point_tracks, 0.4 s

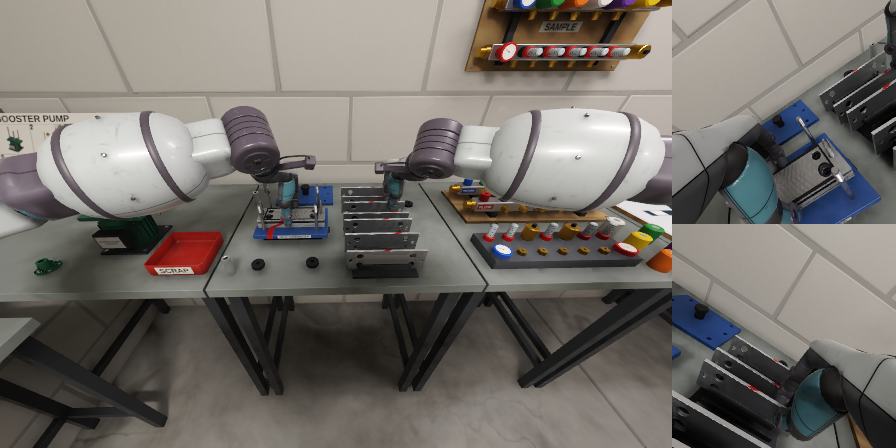R 158 -68 648, 0 68 74, -2 -74 68, 2, tips 22 45 153, 30 66 155, 6 68 154. L -125 -35 607, 0 79 61, 1 61 -79, 53, tips 21 -20 153, 29 -93 155, 6 -93 154. Base. Head -1 37. Camera 1229, 0 -79 -61
0: (398.4, 163.1, 0.559)
1: (390.4, 201.9, 0.640)
2: (389.0, 196.8, 0.655)
3: (0.022, 0.045, 0.153)
4: (0.030, 0.066, 0.155)
5: (0.006, 0.068, 0.154)
10: (282.7, 168.4, 0.533)
11: (286.8, 218.0, 0.578)
12: (290.9, 202.8, 0.636)
13: (0.021, -0.020, 0.153)
14: (0.029, -0.093, 0.155)
15: (0.006, -0.093, 0.154)
base: (0.000, 0.000, 0.000)
head: (-0.025, 0.654)

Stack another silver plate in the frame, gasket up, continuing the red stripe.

0: (398.9, 160.0, 0.555)
1: (390.6, 199.4, 0.636)
2: (389.4, 194.9, 0.650)
3: (0.023, 0.057, 0.149)
4: (0.030, 0.058, 0.151)
5: (0.006, 0.063, 0.152)
10: (283.0, 170.7, 0.537)
11: (287.6, 218.1, 0.588)
12: (290.8, 205.9, 0.634)
13: (0.022, -0.038, 0.151)
14: (0.030, -0.081, 0.153)
15: (0.006, -0.087, 0.153)
head: (-0.026, 0.654)
